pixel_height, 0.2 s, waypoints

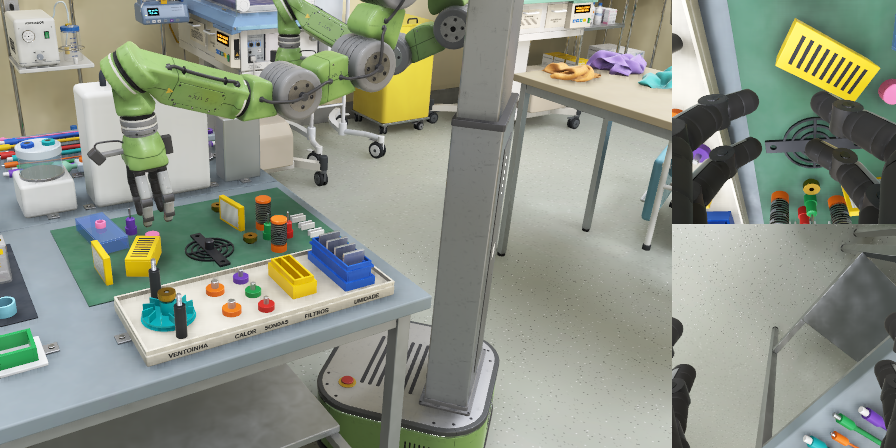R -114 533 1917, 0 100 0, -33 0 -94, 126, tips 18 -74 147, 18 74 147, -18 74 147, -18 -74 147. L -307 526 1142, 7 100 3, -45 1 89, 33, tips 19 24 146, 18 -24 146, -18 -23 146, -18 24 146. Base. Camera 650, 1 43 90, 100 -3 0

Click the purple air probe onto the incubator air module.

R288100117500500500500 L147201115499506503499t500500500i500500500m500500500r500500500 B500500500
